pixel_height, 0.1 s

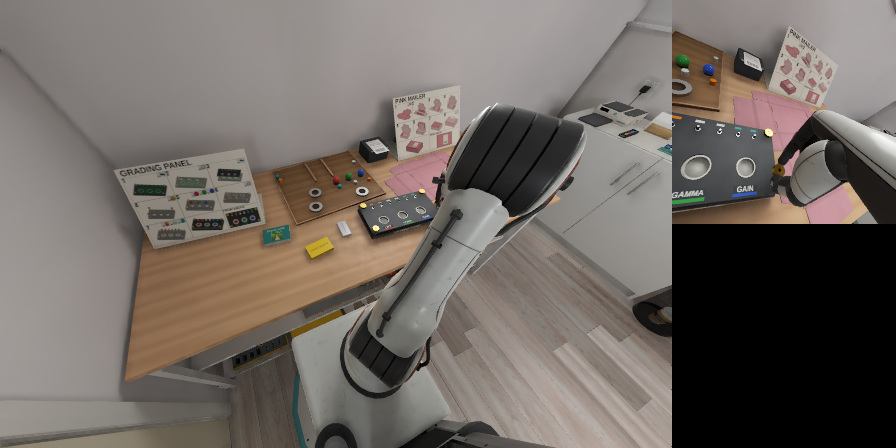R 407 632 627, 0 100 6, 20 -6 98, 9, tips 21 44 177, 22 85 178, 9 63 94, -14 59 84, -31 58 76. Base. Camera 732, 0 78 63, 100 0 0

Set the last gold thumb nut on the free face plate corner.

R442204088499500500491t501506499i500495499m500500500r500500500l501500501 B500500500
